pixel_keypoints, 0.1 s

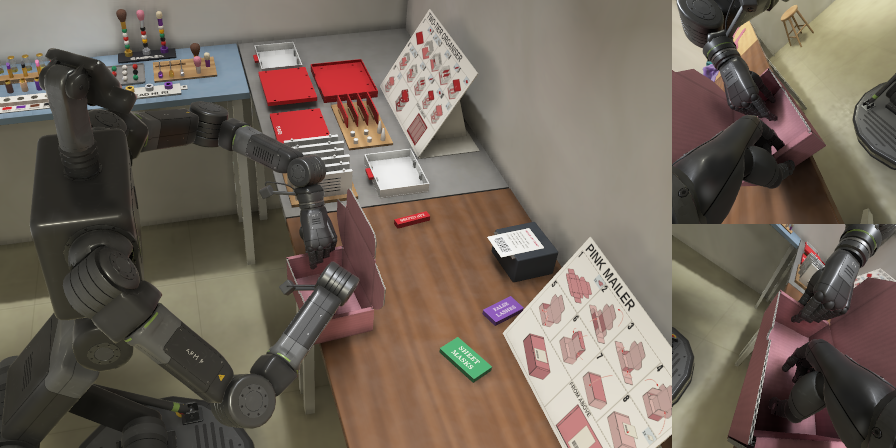R -19 201 1729, -1 76 65, -4 -65 76, 28, tips 14 18 124, 15 78 125, 6 43 73, -9 40 65, -21 39 59. L -58 91 1819, -2 73 69, -28 -66 69, 0, tips 16 -37 123, 16 -57 124, 7 -45 63, -10 -43 56, -22 -42 51. Base. Camera 2088, 1 -76 -65

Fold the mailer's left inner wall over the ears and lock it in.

R491575502491644500490618503t500500499i500499500m500500500l500500500 L476501501475551501477559501t500488496i502512495m500500500r500500500l500500500 B530519500
